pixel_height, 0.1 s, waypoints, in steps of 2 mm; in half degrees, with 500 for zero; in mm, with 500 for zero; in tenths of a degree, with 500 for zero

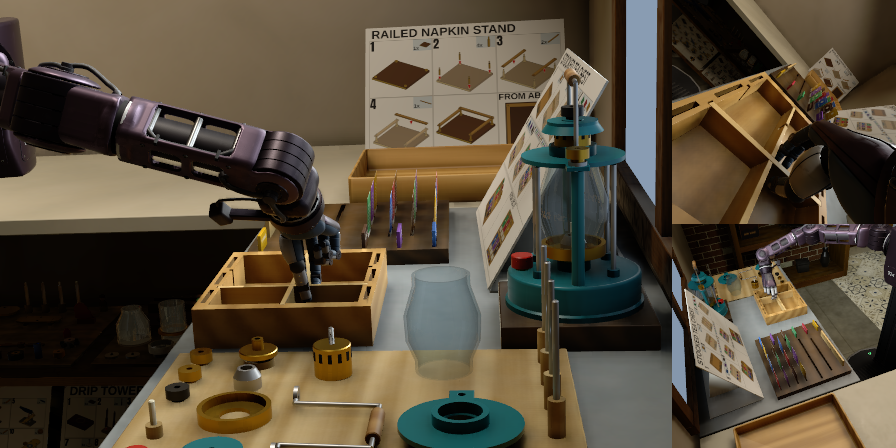R -58 398 1289, 9 99 5, 13 -6 99, 17, tips 12 24 104, 21 54 105, 5 54 105, -8 35 49, -18 35 44. Base. Camera 1263, -1 24 97, 100 6 0

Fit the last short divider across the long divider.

R305267445498500500502t500500500i500502500m500502500r500500504l501498504 B500500500
